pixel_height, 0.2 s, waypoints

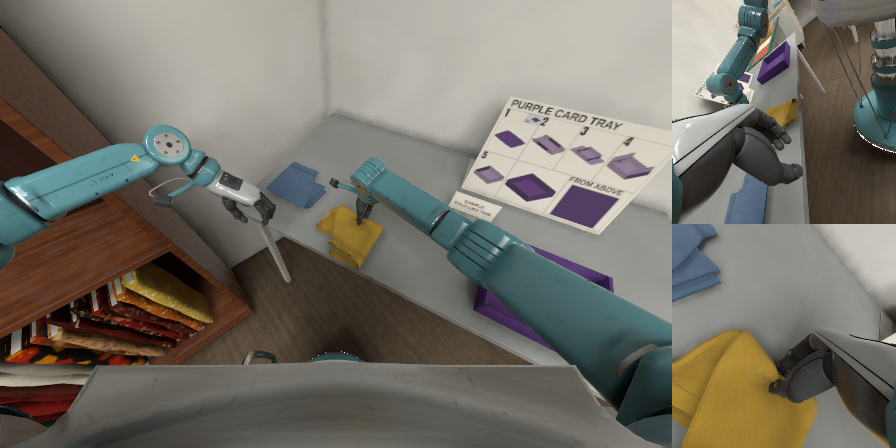R 81 583 427, -17 94 -28, 47 33 82, 3, tips 15 32 125, 23 50 126, 6 51 126. L -203 448 328, 0 100 0, -100 0 3, 35, tips 15 -22 125, 21 -72 126, 4 -72 125. Base. Head 0 55. Camera 601, 0 82 57, 100 0 0

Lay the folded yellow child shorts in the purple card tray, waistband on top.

R360217023500500500497t504530488i496483491m499490494 L253218154t500500500i500500500m500499500 B500500500
